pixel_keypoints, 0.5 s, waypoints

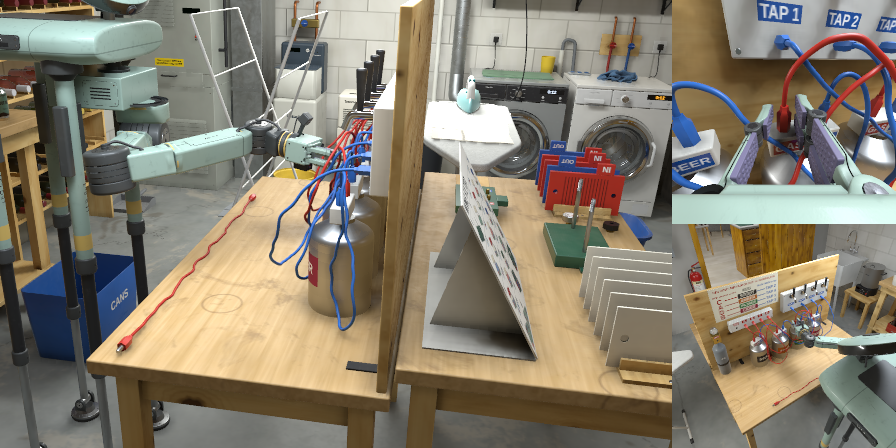R 33 -142 1475, 90 27 -35, -42 28 -86, 27. Base. Camera 1458, 3 -93 -36

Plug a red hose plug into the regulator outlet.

R438321503478372516465379520
